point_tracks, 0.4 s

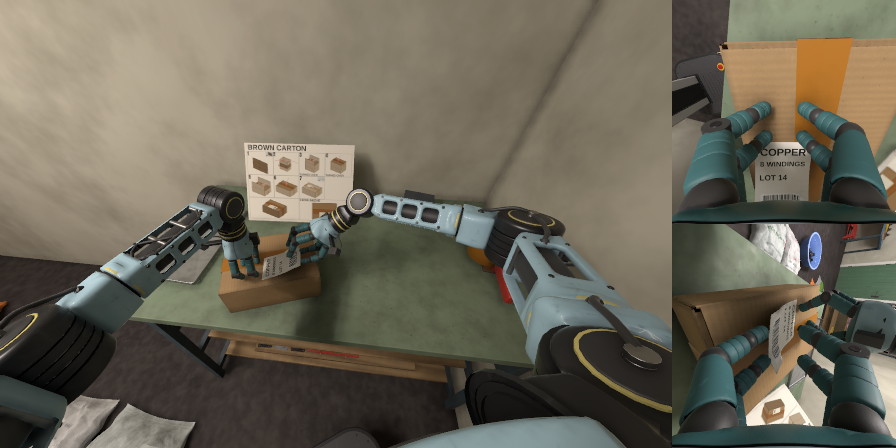R -104 75 614, -76 56 32, -61 -49 -62, 30, tips 19 -23 131, 19 23 131, -19 23 131, -19 -23 132. L -237 120 624, 0 73 68, -19 -67 72, 26, tips 19 22 132, 19 -21 131, -19 -21 131, -19 22 131. Base. Head -23 43. Camera 633, 0 -73 -68
0: (330.1, 225.9, 0.575)
1: (302.8, 254.5, 0.629)
2: (289.4, 246.8, 0.598)
3: (0.019, -0.023, 0.131)
4: (0.019, 0.023, 0.131)
5: (-0.019, 0.023, 0.131)
6: (-0.019, -0.023, 0.132)
10: (235.2, 236.4, 0.542)
11: (249.0, 260.1, 0.641)
12: (247.6, 273.9, 0.607)
13: (0.019, 0.022, 0.132)
14: (0.019, -0.021, 0.131)
15: (-0.019, -0.021, 0.131)
16: (-0.019, 0.022, 0.131)
base: (0.000, 0.000, 0.000)
head: (-0.409, 0.749)

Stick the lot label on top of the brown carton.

0: (329.9, 226.0, 0.576)
1: (302.7, 254.5, 0.630)
2: (289.2, 246.9, 0.599)
6: (-0.019, -0.023, 0.131)
10: (234.0, 235.0, 0.539)
11: (247.9, 258.7, 0.638)
12: (246.5, 273.1, 0.603)
13: (0.019, 0.022, 0.133)
14: (0.019, -0.023, 0.133)
15: (-0.019, -0.024, 0.132)
16: (-0.019, 0.021, 0.132)
